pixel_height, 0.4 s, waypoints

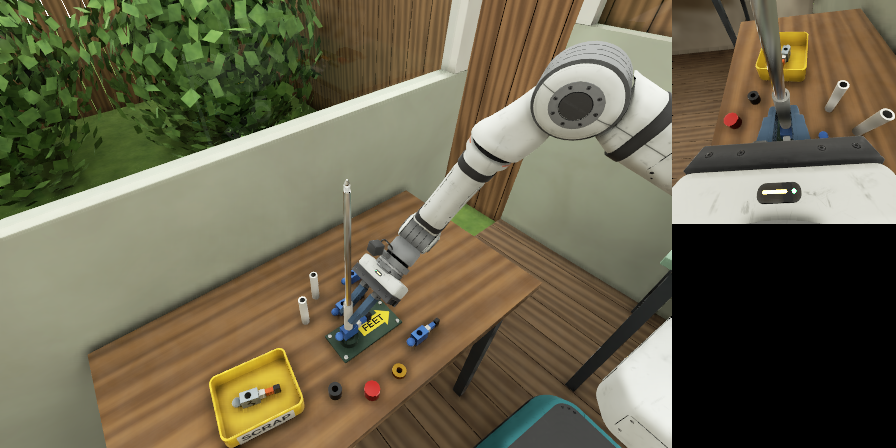R 10 648 420, -66 57 -48, -59 0 81, 18. Camera 751, -2 68 73, 100 3 0

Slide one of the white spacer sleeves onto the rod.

R349313101500500500516
